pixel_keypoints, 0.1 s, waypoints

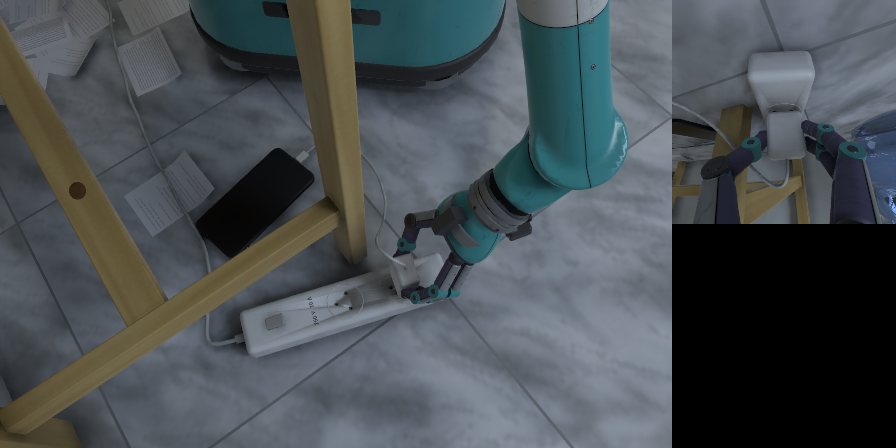R 82 53 653, -54 54 65, 30 84 -44, 28, tips 0 -20 121, 10 23 123, -10 23 123. Camera 688, -7 -41 -91

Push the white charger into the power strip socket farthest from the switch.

R644486514565552508575592518t500542468i500461478m500460478
